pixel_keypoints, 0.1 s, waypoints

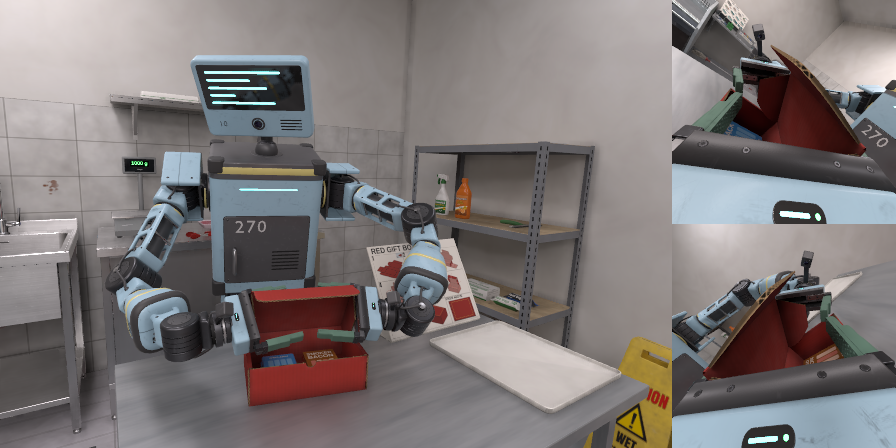R -100 185 801, 91 -12 39, 37 65 -66, 110. L -28 183 825, -98 -11 -14, -4 -66 75, 110. Base. Camera 480, 3 -99 -16

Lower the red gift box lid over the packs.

R386654494443609479450687477 L546632506489601484500680491 B500500500
